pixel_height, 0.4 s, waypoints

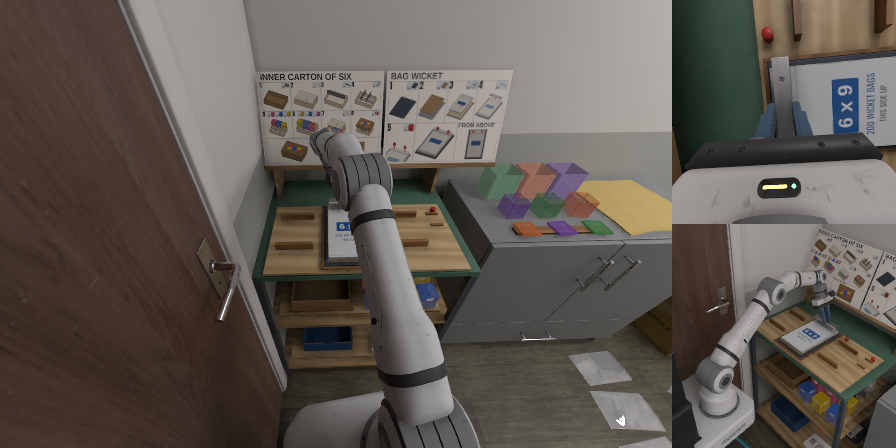R 50 546 761, 40 92 0, 3 -1 -100, 23. Base. Camera 628, 0 66 75, 100 0 0

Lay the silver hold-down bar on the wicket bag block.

R348196080500500500477 B500500500
